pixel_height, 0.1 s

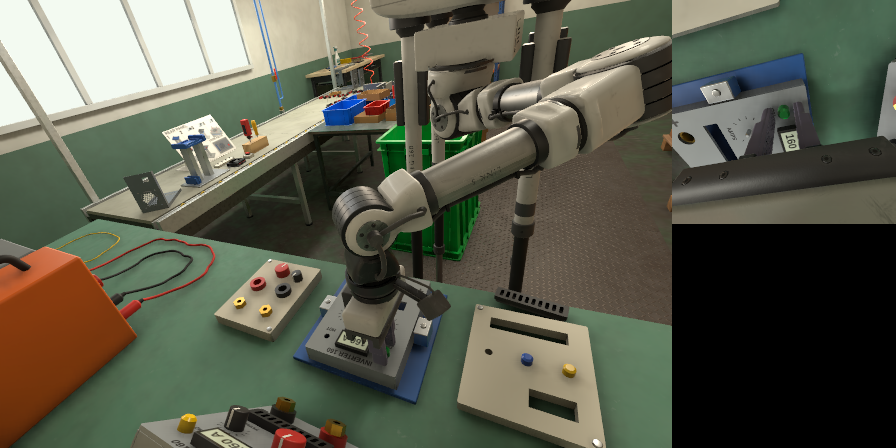R 1 411 316, 0 100 0, -46 0 -89, 25. Camera 468, -9 50 86, 98 17 0

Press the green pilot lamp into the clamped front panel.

R383346057500500500500
